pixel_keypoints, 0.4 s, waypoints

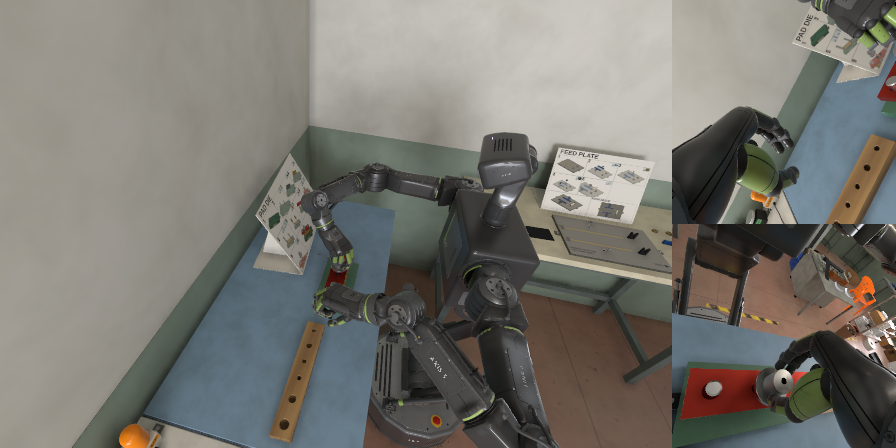R 13 122 1023, -4 75 66, 74 47 -49, 30, tips 15 23 124, 24 69 125, 6 69 125, -10 40 66, -21 39 60. L -24 221 743, -49 67 56, 67 70 -25, 24, tips 15 -27 124, 24 -66 125, 6 -67 125, -10 -41 66, -21 -39 60. Base. Camera 1758, 6 -75 -66

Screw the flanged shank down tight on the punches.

R505514500499549496506557504t501504499i499496499m500496499r500500500l500500500 L515594500494643501484626499t500500500i500500500m500499500r500500499l500500500 B500500500
